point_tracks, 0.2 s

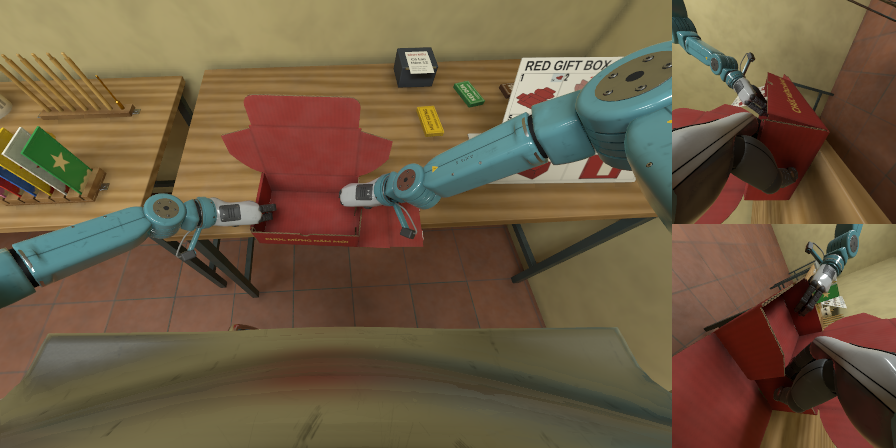R 51 -56 698, 4 3 100, -99 -9 4, 0, tips 11 41 123, 19 52 125, 5 52 124. L -186 -26 691, 17 -9 98, -98 10 17, 11, tips 13 -34 123, 20 -58 122, 4 -61 123. Base. Head -1 62. Camera 633, 0 -47 -88
0: (356.8, 194.7, 0.578)
1: (359.0, 201.2, 0.697)
2: (351.1, 200.5, 0.698)
3: (0.011, 0.041, 0.123)
4: (0.019, 0.052, 0.125)
5: (0.005, 0.052, 0.124)
10: (235.5, 215.6, 0.573)
11: (254.7, 213.4, 0.694)
12: (266.3, 212.1, 0.689)
13: (0.013, -0.034, 0.123)
14: (0.020, -0.058, 0.122)
15: (0.004, -0.061, 0.123)
base: (0.000, 0.000, 0.000)
head: (-0.011, 1.087)

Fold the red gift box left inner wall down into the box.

0: (356.9, 195.9, 0.583)
1: (359.3, 202.4, 0.702)
2: (351.4, 201.7, 0.703)
3: (0.021, 0.070, 0.109)
4: (0.020, 0.036, 0.118)
5: (0.005, 0.038, 0.115)
10: (235.5, 216.1, 0.575)
11: (255.1, 213.8, 0.696)
12: (266.3, 212.5, 0.690)
14: (0.019, -0.055, 0.121)
head: (-0.008, 1.086)
